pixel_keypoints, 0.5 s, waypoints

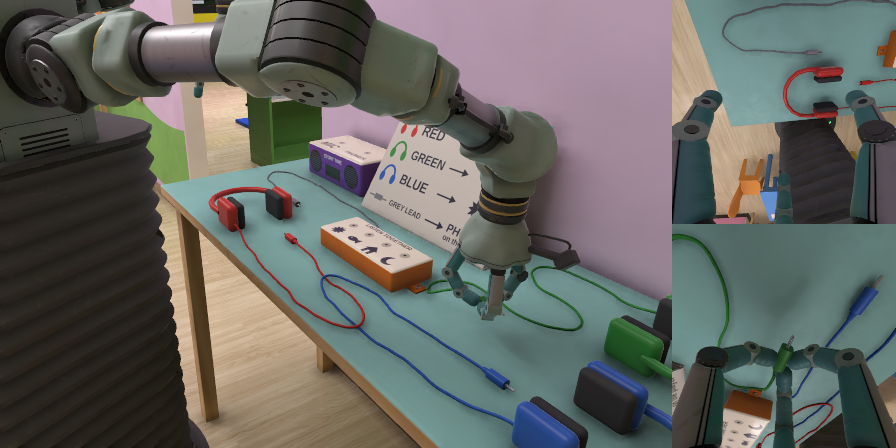R 204 118 755, -3 87 49, -90 19 -39, 11, tips 0 -16 132, 9 6 131, -11 7 131. L -211 -289 1150, 0 92 40, 84 22 -50, 142, tips 0 82 147, 71 -41 147, -71 -41 147. Camera 1196, 0 -92 -40

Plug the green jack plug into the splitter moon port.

R632457512614529557602530569t500511493i491494492m510494492 L397208500
